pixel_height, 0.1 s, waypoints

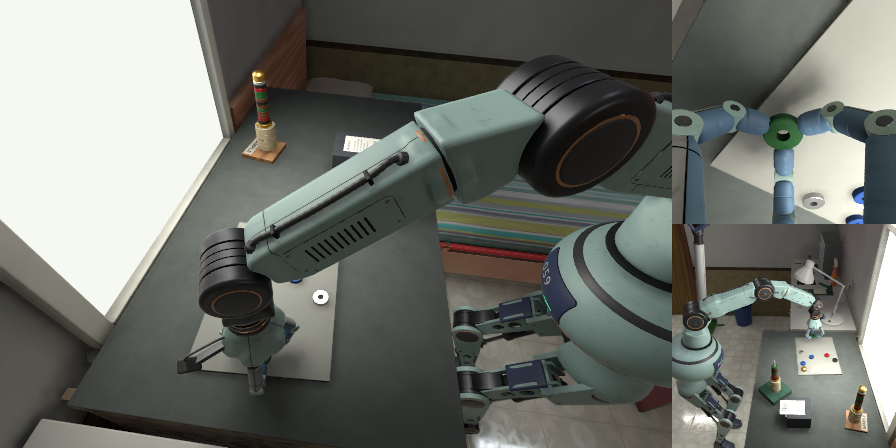R -94 542 190, -1 100 0, -11 0 99, 26, tips 0 -21 132, 18 10 131, -18 10 131. Base. Camera 573, 4 74 67, 100 -5 0

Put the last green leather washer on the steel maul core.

R280317082500500500486t500505497i491495495m509495495 B499499500
